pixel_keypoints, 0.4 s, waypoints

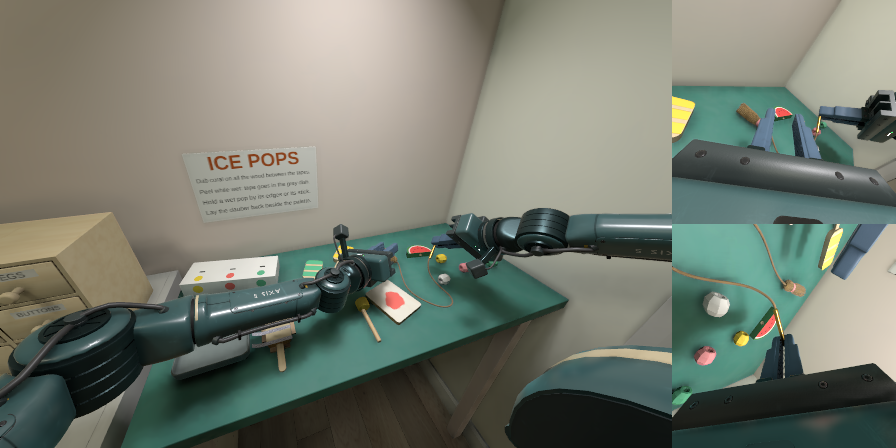R 253 45 550, -38 15 91, -79 -56 -24, 4. L 124 58 544, 64 -27 72, 74 -1 -67, 26. Base. Camera 399, 0 -88 -48

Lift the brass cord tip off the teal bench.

R636512541585515510581513503 L522565499 B500500500
